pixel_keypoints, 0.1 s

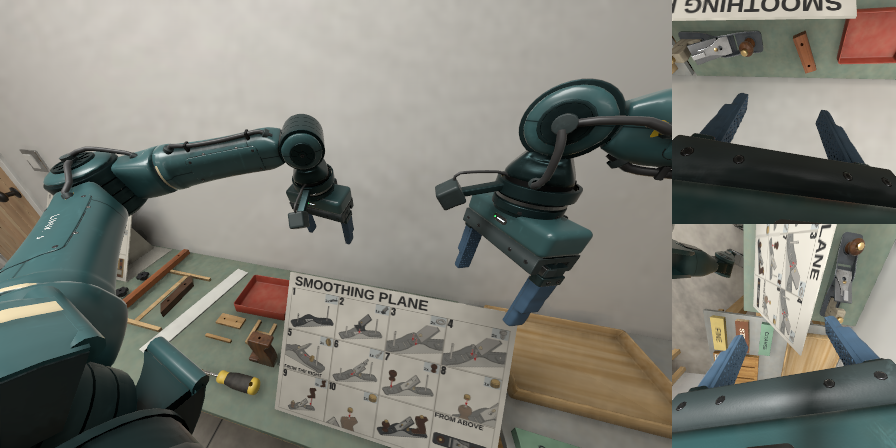R 209 84 311, 0 85 52, -13 -52 85, 92. L -14 16 479, 16 64 75, -88 -25 41, 81. Base. Camera 597, 0 -85 -53

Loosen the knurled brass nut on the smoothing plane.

R678481604652627615639553561 L480446500 B500500500
